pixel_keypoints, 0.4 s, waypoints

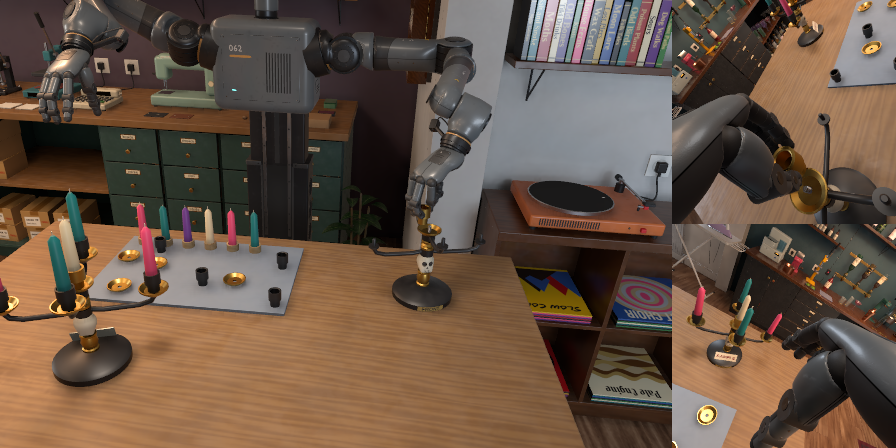R -544 -236 1120, 8 95 29, -18 30 -94, 96, tips 17 -13 122, 29 106 123, 6 107 125, -18 107 121. L 188 -34 1141, -4 90 44, 74 -27 62, 24, tips 17 -24 123, 25 -65 125, 6 -64 124, -14 -42 57. Camera 1557, 3 -90 -44

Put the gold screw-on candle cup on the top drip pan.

R233245500 L607397499604473496596478503t501484496i499509497m500508497r500501500
